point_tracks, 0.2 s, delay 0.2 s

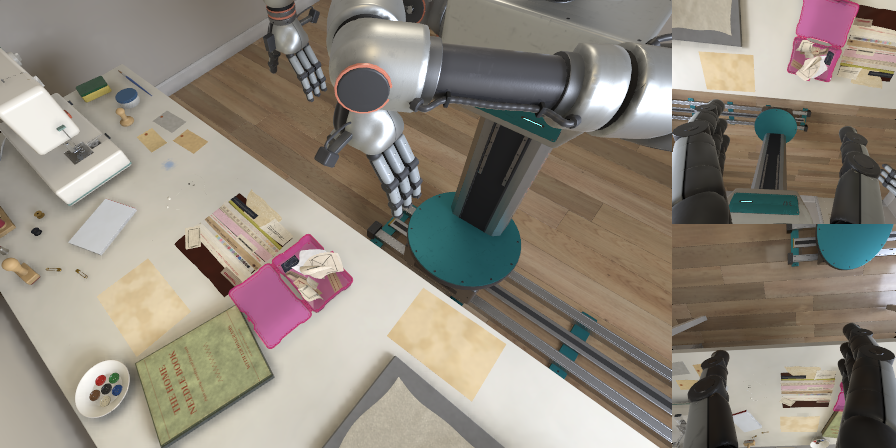R -101 -353 911, 7 54 84, 75 52 -40, 126, tips 0 -75 145, 23 74 147, 0 74 147, -23 74 147. L 47 -74 573, 7 54 84, -75 -52 40, 126, tips 0 76 145, 23 -74 147, 0 -74 147, -23 -74 147. Camera 1555, -7 -54 -84
0: (284.2, 29.3, 0.811)
1: (272.6, 66.6, 0.941)
2: (315.2, 88.9, 0.882)
3: (0.000, -0.075, 0.145)
4: (0.023, 0.074, 0.147)
5: (0.000, 0.074, 0.147)
6: (-0.023, 0.074, 0.147)
10: (365.4, 112.4, 0.473)
11: (329.9, 152.7, 0.603)
12: (405.2, 198.0, 0.544)
13: (0.000, 0.076, 0.145)
14: (0.023, -0.074, 0.147)
15: (0.000, -0.074, 0.147)
16: (-0.023, -0.074, 0.147)

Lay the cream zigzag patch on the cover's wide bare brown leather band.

0: (282.6, 53.5, 0.763)
1: (267.5, 91.8, 0.888)
2: (318.8, 111.4, 0.839)
10: (424.9, 143.7, 0.437)
11: (369.3, 184.2, 0.563)
12: (462.8, 225.0, 0.514)
